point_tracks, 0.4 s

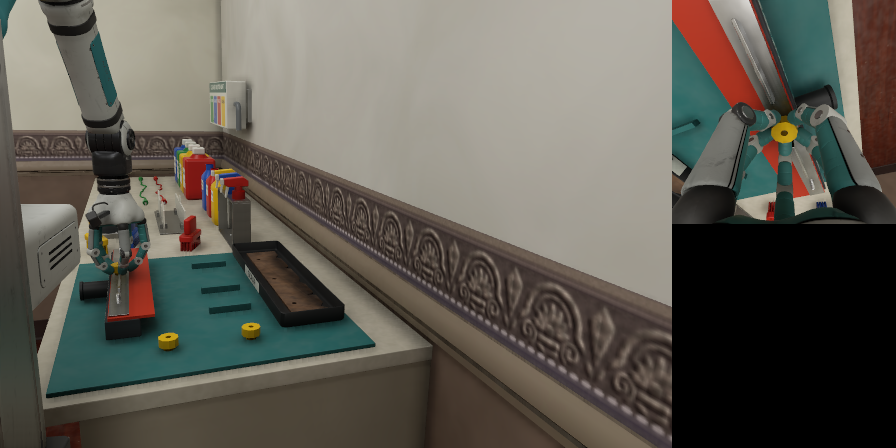R -434 83 1049, -3 97 23, -59 -21 78, 24, tips 0 -20 146, 19 -6 146, 12 17 145, -10 16 146, -19 -6 146. Camera 411, 3 -97 -23
0: (114.5, 205.7, 1.021)
1: (121.5, 267.3, 1.032)
2: (115.6, 261.4, 1.066)
3: (0.000, -0.020, 0.146)
4: (0.019, -0.006, 0.146)
5: (0.012, 0.017, 0.145)
6: (-0.010, 0.016, 0.146)
7: (-0.019, -0.006, 0.146)

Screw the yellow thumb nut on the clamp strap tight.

0: (114.3, 205.2, 1.021)
1: (113.8, 266.0, 1.034)
2: (122.9, 261.7, 1.062)
3: (0.000, 0.004, 0.129)
4: (-0.014, 0.004, 0.122)
5: (-0.007, -0.010, 0.122)
6: (0.008, -0.015, 0.120)
7: (0.014, 0.004, 0.121)
